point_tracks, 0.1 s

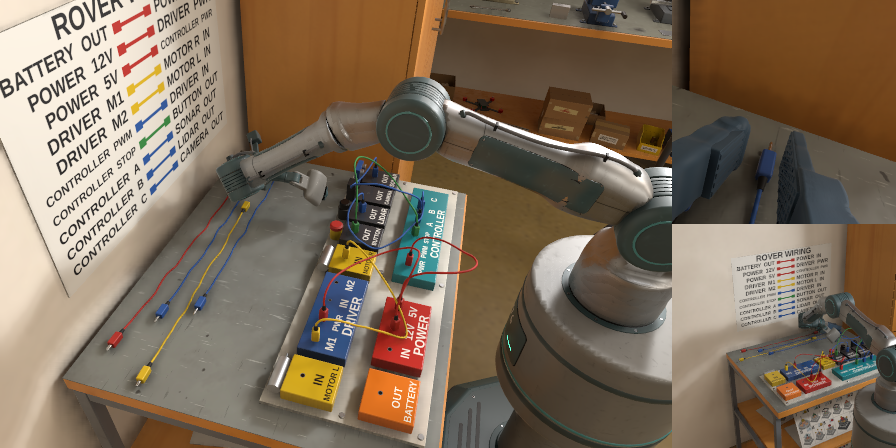R -138 -152 1225, 21 -25 95, 97 15 -17, 26. Base. Camera 726, 5 -76 -65
0: (261.7, 168.1, 1.112)
1: (269.6, 159.9, 1.229)
2: (287.6, 162.3, 1.221)
base: (0.000, 0.000, 0.000)

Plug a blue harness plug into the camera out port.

0: (262.5, 169.7, 1.120)
1: (271.5, 161.5, 1.237)
2: (287.0, 163.6, 1.231)
